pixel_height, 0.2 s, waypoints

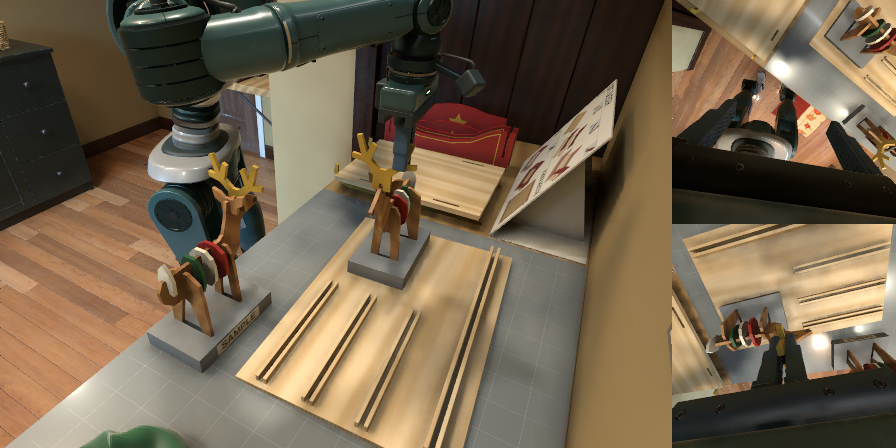R 104 282 593, -1 100 0, -45 0 -89, 6. L -17 169 898, 0 100 0, -8 0 -100, 110. Base. Camera 543, 1 56 83, 100 -2 0

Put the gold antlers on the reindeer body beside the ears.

R400166250500500500494 L324036374 B500500500
